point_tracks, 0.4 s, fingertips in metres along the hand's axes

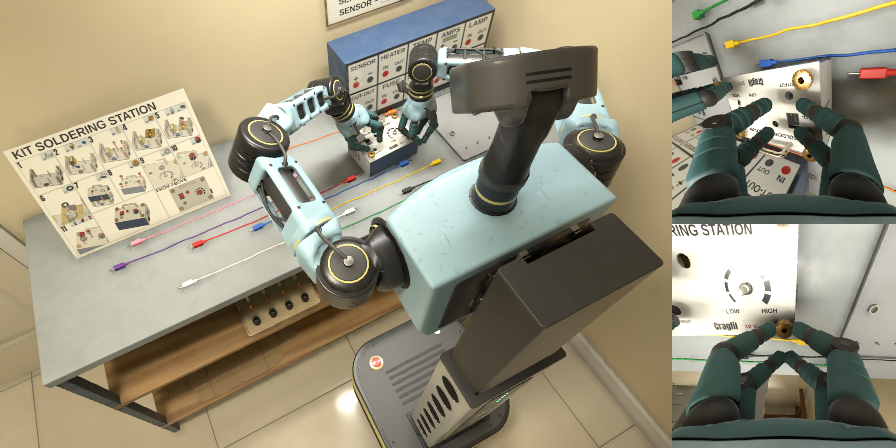R 219 -236 1182, 9 60 80, 86 -45 24, 13, tips 18 -14 131, 19 15 131, -19 7 131, -19 -5 131. L 91 -229 1179, 51 32 80, -79 53 30, 24, tips 19 20 131, 19 -20 131, -19 -19 131, -19 19 131. Base. Camera 963, -5 -54 -84
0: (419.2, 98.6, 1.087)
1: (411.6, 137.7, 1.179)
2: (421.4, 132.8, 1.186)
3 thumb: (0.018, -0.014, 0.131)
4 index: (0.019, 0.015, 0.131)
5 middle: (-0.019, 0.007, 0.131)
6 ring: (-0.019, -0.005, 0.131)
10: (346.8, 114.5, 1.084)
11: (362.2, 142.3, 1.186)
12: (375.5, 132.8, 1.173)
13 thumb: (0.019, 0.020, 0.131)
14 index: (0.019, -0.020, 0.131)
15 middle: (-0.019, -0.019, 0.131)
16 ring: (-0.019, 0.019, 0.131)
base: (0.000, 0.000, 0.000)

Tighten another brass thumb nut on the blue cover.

0: (418.9, 97.5, 1.087)
1: (410.3, 138.3, 1.176)
2: (423.1, 130.2, 1.190)
3 thumb: (0.018, -0.021, 0.131)
4 index: (0.019, 0.022, 0.131)
5 middle: (-0.019, 0.018, 0.131)
6 ring: (-0.019, -0.018, 0.131)
10: (346.8, 118.6, 1.095)
11: (359.6, 147.9, 1.199)
12: (378.1, 134.7, 1.180)
13 thumb: (0.019, 0.038, 0.134)
16 ring: (-0.019, 0.036, 0.134)
